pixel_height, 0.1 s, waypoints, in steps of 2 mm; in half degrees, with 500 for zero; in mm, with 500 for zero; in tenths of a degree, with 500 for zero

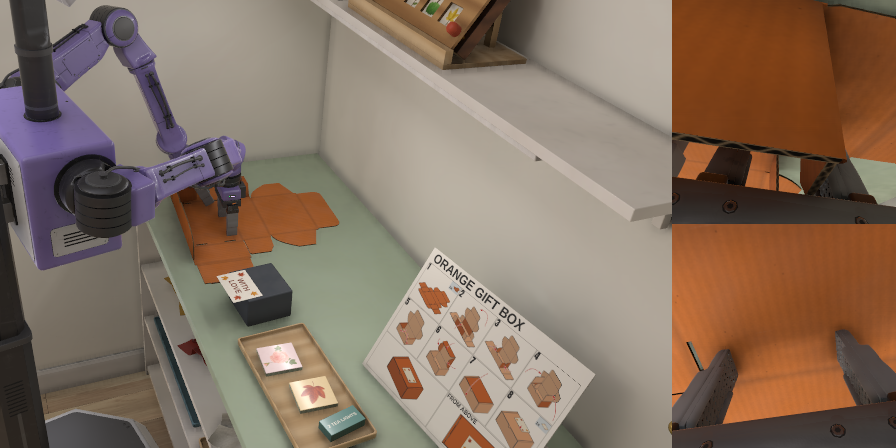R -200 1058 1672, 0 100 0, -36 0 93, 88. L -277 1053 1793, 42 89 16, -36 0 93, 48. Base. Camera 1874, 5 53 85, 100 -9 0

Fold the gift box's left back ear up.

R227216416500500501501 L205197406500500499500 B500500501
